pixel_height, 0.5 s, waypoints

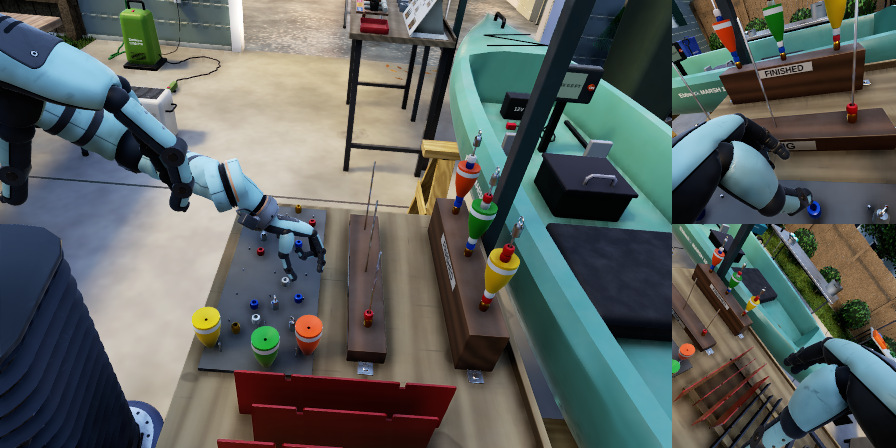R -141 170 231, 0 100 0, 99 0 14, 81, tips 13 -10 103, 18 89 104, 3 90 105. L -12 553 543, 24 86 -44, -88 1 -47, 24, tips 13 -15 104, 13 -65 106, 5 -36 62. Base. Camera 616, 5 63 77, 100 -7 0

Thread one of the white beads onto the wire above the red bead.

R098188446500500500500 L277261041500500501501t500500500i501500499m500500500 B500500500
